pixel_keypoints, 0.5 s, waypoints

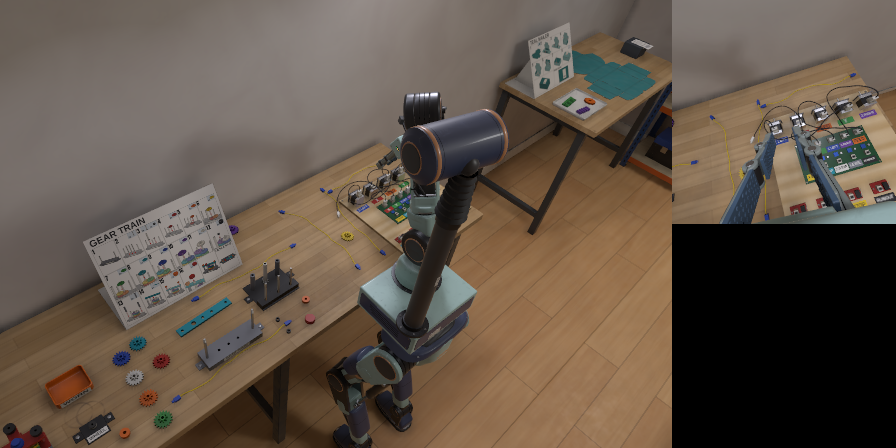R 177 -221 1850, -41 29 87, 77 -41 50, 32. Base. Camera 1384, 9 -70 -71

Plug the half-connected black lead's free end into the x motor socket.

R539357520528399512541397506 B500500500
